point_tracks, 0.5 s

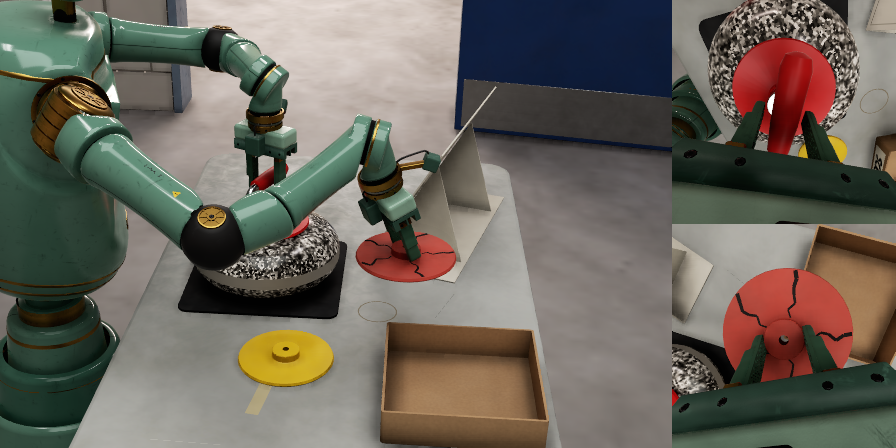R 113 34 1634, 31 76 57, 41 43 -80, 45. L -132 -72 1889, -2 89 45, 86 24 -44, 46. Base. Camera 990, 1 -89 -46
0: (383.2, 186.9, 1.566)
1: (395.0, 235.2, 1.660)
2: (413.6, 253.1, 1.608)
10: (264.3, 125.5, 1.835)
11: (280.0, 188.7, 1.874)
12: (250.9, 180.9, 1.904)
base: (0.000, 0.000, 0.000)

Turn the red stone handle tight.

0: (383.1, 186.6, 1.566)
1: (396.3, 236.3, 1.656)
2: (412.0, 251.4, 1.612)
10: (263.9, 125.3, 1.834)
11: (269.2, 185.9, 1.884)
12: (260.7, 183.3, 1.893)
